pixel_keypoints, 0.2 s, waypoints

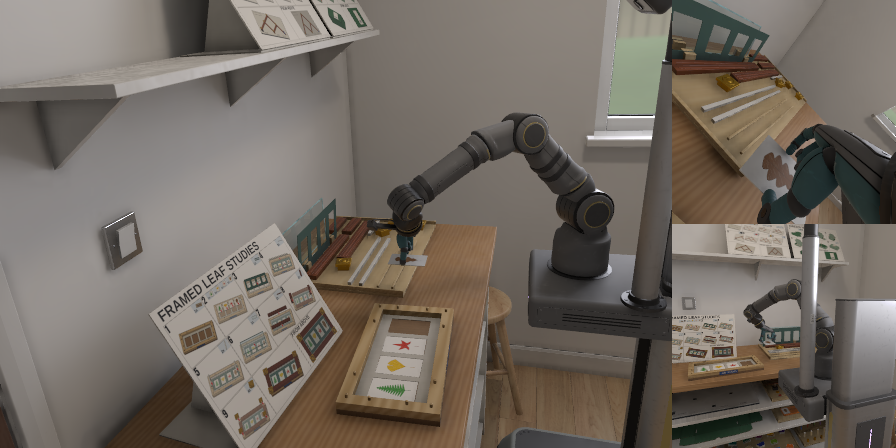R 172 88 1358, 2 93 37, 26 -36 89, 34, tips 13 7 94, 13 71 95, 5 38 55. Base. Camera 702, -7 -93 -36

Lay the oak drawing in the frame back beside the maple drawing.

R569506455566581461568570452t500504500i500496500m500500500 B500500500
